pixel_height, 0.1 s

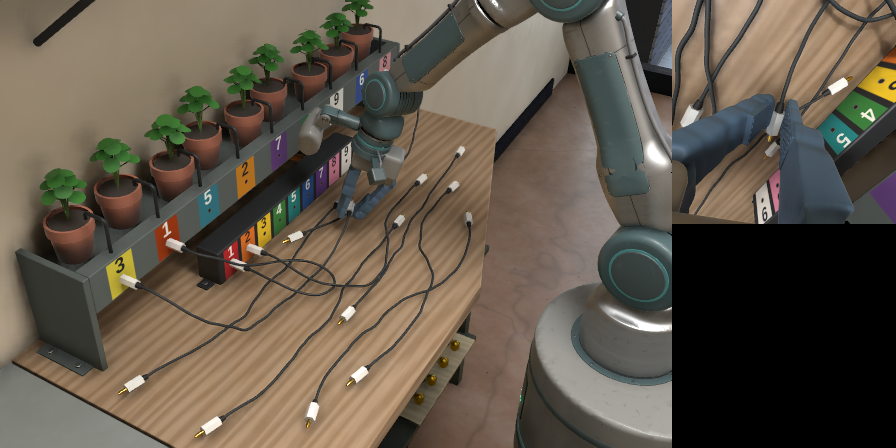R 24 832 1203, -29 96 4, -95 -29 13, 12. Base. Camera 886, 0 58 81, 100 -1 0

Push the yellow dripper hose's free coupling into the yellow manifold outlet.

R334210063499469501488 B500500500
